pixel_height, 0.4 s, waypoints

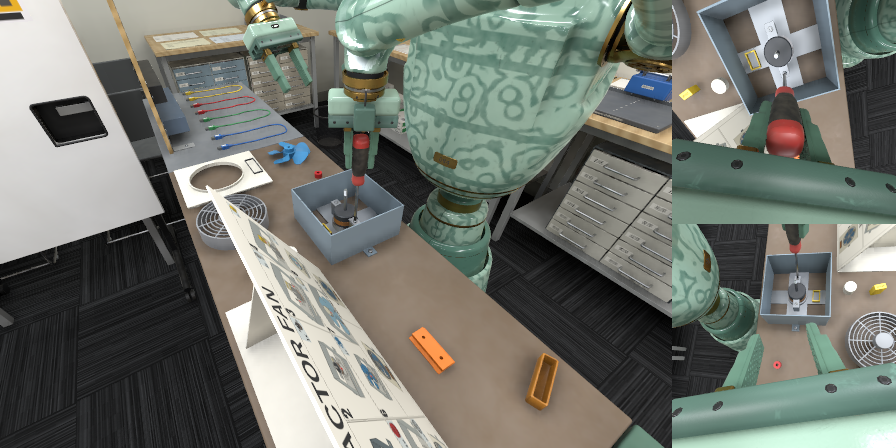R -87 214 691, 46 76 -45, -70 1 -72, 50. L 41 290 496, -1 100 1, 100 1 0, 29. Base. Camera 491, -1 67 74, 100 1 0

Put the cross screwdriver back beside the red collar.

R295081278 L357161198499526500491 B500500500
